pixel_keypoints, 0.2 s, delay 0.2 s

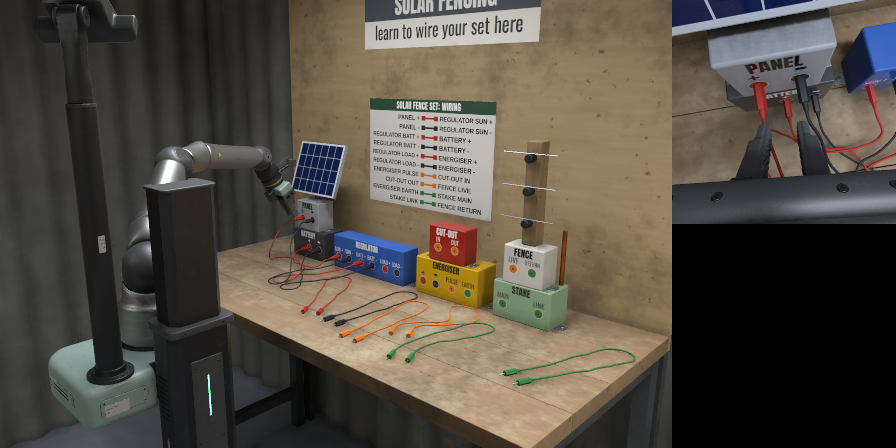R -148 -40 2068, 41 75 52, 62 18 -76, 25. Base. Camera 630, -1 -97 -24

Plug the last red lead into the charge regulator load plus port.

R431451463452495451453500446 B500500500
